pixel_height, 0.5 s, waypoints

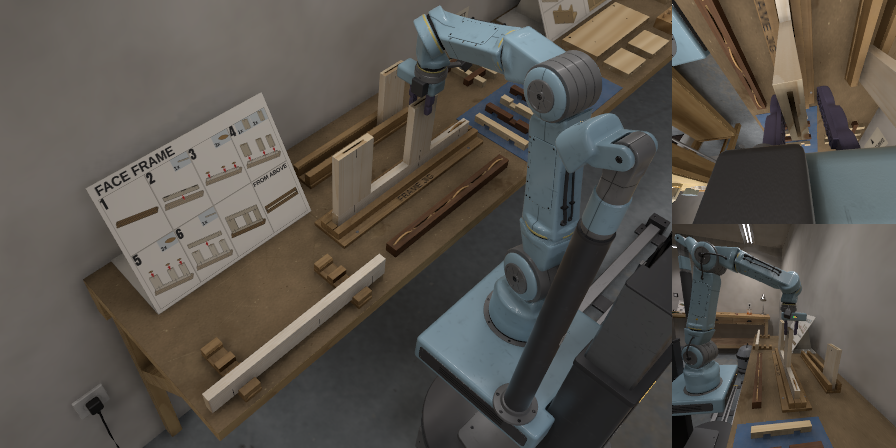R 199 941 1142, 0 100 0, -69 0 72, 32. Base. Camera 1158, 0 76 65, 100 0 0

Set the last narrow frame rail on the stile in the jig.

R425086262500500500501 B500500500
